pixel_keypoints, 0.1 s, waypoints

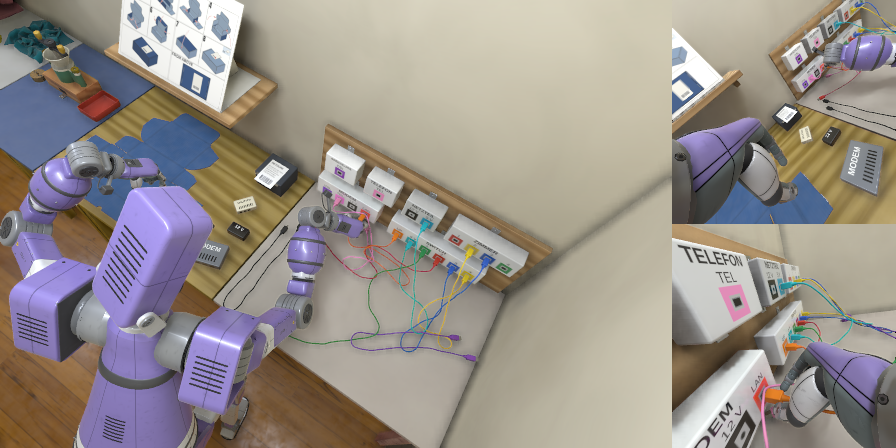R 82 -13 1366, 32 -16 93, 84 50 -21, 8, tips 13 31 124, 15 65 125, 7 45 63, -10 44 56. L -536 -100 1145, -9 50 86, -77 51 -38, 15, tips 15 -25 124, 15 -68 125, 6 -43 75, -10 -40 67. Base. Camera 1251, 10 -50 -86

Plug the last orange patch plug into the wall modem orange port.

R510509501517493500526501498t500499500i500500500m500500500r500500500 L304409500311453498325443501t500501500i501500500m500500500r500499499 B500500500
